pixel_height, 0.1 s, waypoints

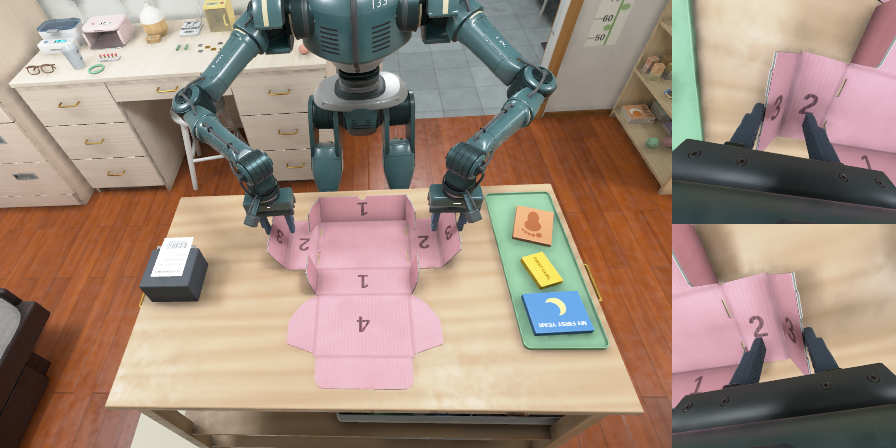R -210 793 642, 6 100 0, -100 6 3, 50. L 199 793 623, -5 100 1, -100 -5 3, 51. Base. Camera 867, -7 77 63, 100 9 0

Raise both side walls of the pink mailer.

R283228073500500500499 L443225072500500501499 B500500500
